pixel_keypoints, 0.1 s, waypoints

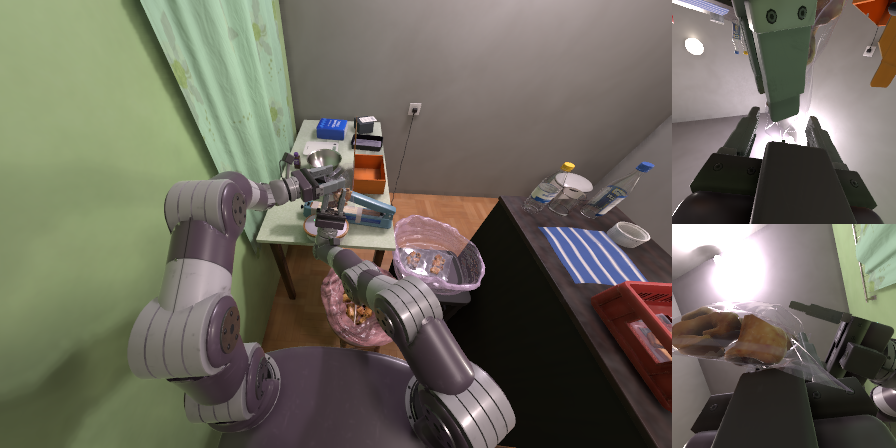R -1 -102 698, 20 -88 -44, -98 -13 -17, 39. L -4 -144 679, 88 -32 35, -47 -65 59, 67. Base. Head 5 48. Camera 1500, 0 -67 -74

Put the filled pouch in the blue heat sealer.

R492500500507452499490448501 L461445501491418497504439504 B500500500 E495497
